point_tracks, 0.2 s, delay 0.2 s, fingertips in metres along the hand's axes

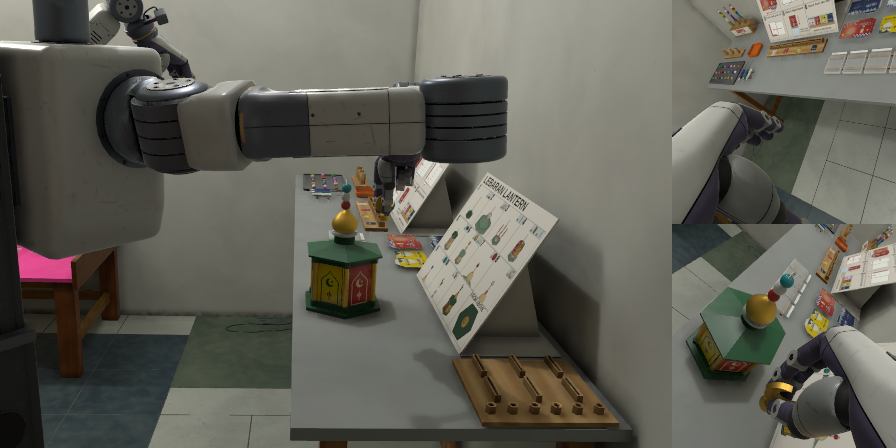R 91 -32 1174, -4 96 26, -12 -27 96, 1, tips 15 39 124, 24 54 125, 7 55 125, -10 43 56, -22 42 51. L -377 -296 1472, -4 96 27, -63 18 -75, 96, tips 15 12 123, 21 -106 124, 4 -106 125, -13 -107 122, -28 -104 102. Base. Camera 528, 4 -96 -27
0: (388.6, 140.1, 1.143)
1: (385.6, 206.8, 1.164)
2: (383.5, 204.1, 1.184)
3 thumb: (0.015, 0.039, 0.124)
4 index: (0.024, 0.054, 0.125)
5 middle: (0.007, 0.055, 0.125)
6 ring: (-0.010, 0.043, 0.056)
7 little: (-0.022, 0.042, 0.051)
10: (169.7, 40.2, 1.439)
11: (149.6, 95.2, 1.428)
12: (191.3, 93.7, 1.515)
13 thumb: (0.015, 0.012, 0.123)
14 index: (0.021, -0.106, 0.124)
15 middle: (0.004, -0.106, 0.125)
16 ring: (-0.013, -0.107, 0.122)
17 little: (-0.028, -0.104, 0.102)
base: (0.000, 0.000, 0.000)

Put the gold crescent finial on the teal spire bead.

0: (375.2, 116.7, 1.187)
1: (373.9, 181.2, 1.211)
2: (369.0, 179.1, 1.228)
3 thumb: (0.017, 0.058, 0.117)
4 index: (0.021, 0.044, 0.121)
5 middle: (0.005, 0.045, 0.121)
7 little: (-0.021, 0.041, 0.052)
